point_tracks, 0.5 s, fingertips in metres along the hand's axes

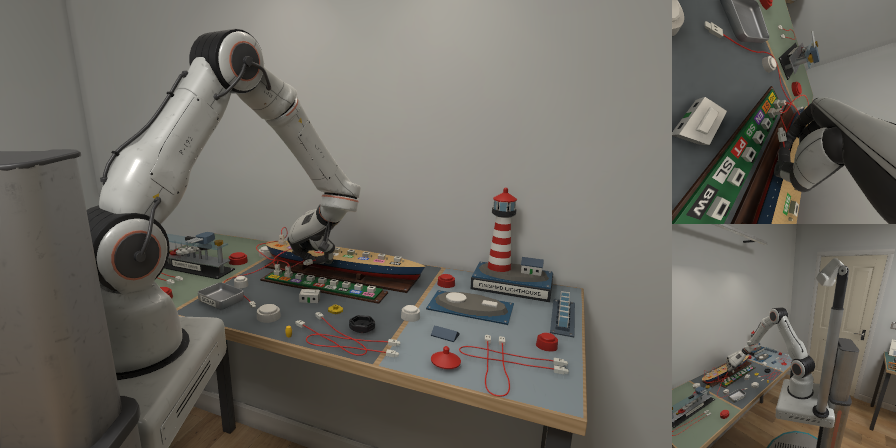R -48 107 1324, 27 66 70, -89 -10 44, 0, tips 25 60 154, 27 74 156, 9 64 89, -14 61 79, -31 59 72. Base. Camera 534, -2 -96 -29
0: (304.9, 233.3, 1.240)
1: (321.2, 261.3, 1.320)
2: (314.9, 260.3, 1.328)
3 thumb: (0.025, 0.060, 0.154)
4 index: (0.027, 0.074, 0.156)
5 middle: (0.009, 0.064, 0.089)
6 ring: (-0.014, 0.061, 0.079)
7 little: (-0.031, 0.059, 0.072)
base: (0.000, 0.000, 0.000)

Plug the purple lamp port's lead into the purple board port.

0: (290.1, 234.5, 1.185)
1: (308.7, 258.0, 1.276)
2: (302.1, 257.3, 1.284)
3 thumb: (0.029, 0.085, 0.139)
4 index: (0.032, 0.051, 0.140)
6 ring: (-0.015, 0.062, 0.079)
7 little: (-0.030, 0.059, 0.072)
